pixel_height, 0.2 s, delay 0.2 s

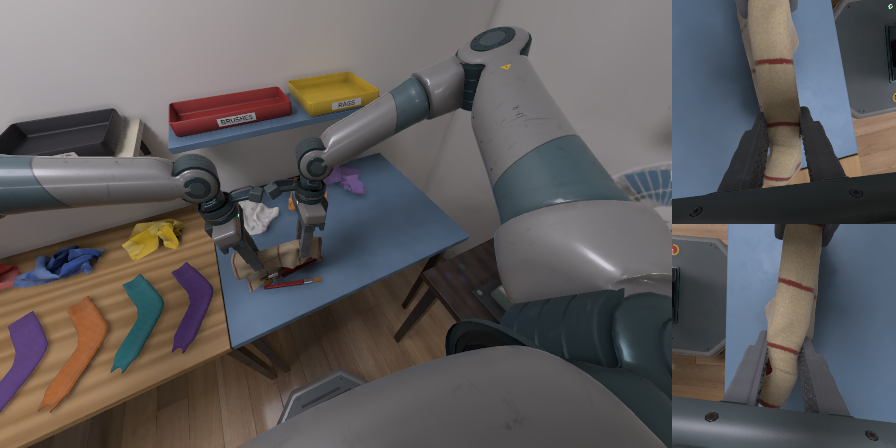R -92 508 350, -19 97 -17, -34 10 93, 31. L -206 507 311, 17 98 -5, 34 -11 -93, 31. Base. Head -23 49. Camera 651, 0 76 65, 100 0 0

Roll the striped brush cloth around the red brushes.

R306259161494499498497 L256273163495500498496 B500500500
